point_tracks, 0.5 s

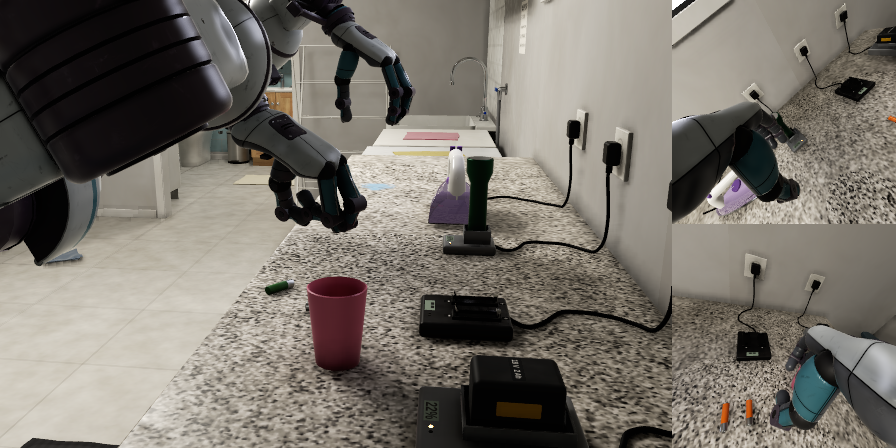R -21 8 878, 14 90 42, 78 16 -60, 23, tips 24 28 133, 25 87 135, 8 55 93. L 62 -206 1238, 0 97 26, -92 -11 38, 70, tips 21 -13 153, 30 -103 155, 6 -103 154. Camera 370, -1 -97 -26
0: (304.1, 142.8, 0.828)
1: (306.8, 226.2, 0.891)
2: (331.5, 231.5, 0.866)
3: (0.024, 0.028, 0.133)
4: (0.025, 0.087, 0.135)
5: (0.008, 0.055, 0.093)
10: (369.5, 45.7, 1.207)
11: (346.1, 111.5, 1.255)
12: (391.5, 113.5, 1.221)
13: (0.021, -0.013, 0.153)
14: (0.030, -0.103, 0.155)
15: (0.006, -0.103, 0.154)

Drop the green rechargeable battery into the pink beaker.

0: (261.2, 156.4, 0.943)
1: (269.6, 230.2, 1.004)
2: (285.4, 235.8, 0.975)
3: (0.024, 0.030, 0.133)
4: (0.025, 0.087, 0.134)
5: (0.008, 0.054, 0.093)
10: (369.3, 45.7, 1.207)
11: (346.0, 111.5, 1.256)
12: (391.6, 113.4, 1.221)
13: (0.021, -0.012, 0.153)
14: (0.030, -0.104, 0.155)
15: (0.006, -0.103, 0.155)
